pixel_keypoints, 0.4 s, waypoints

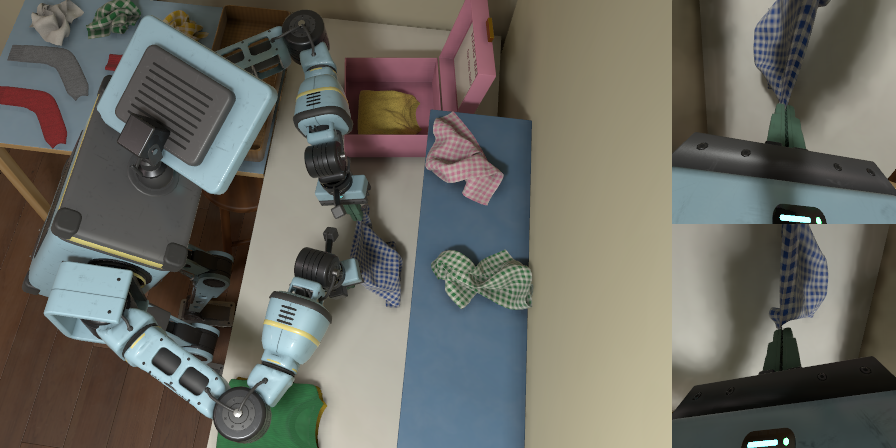R 27 132 1573, 31 23 92, 93 -26 -25, 1. L 48 -22 1635, 34 54 77, -92 3 39, 1. Base. Camera 2399, -1 -44 -90

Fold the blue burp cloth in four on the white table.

R477579522491596519497594521 L485450523500495521506494523
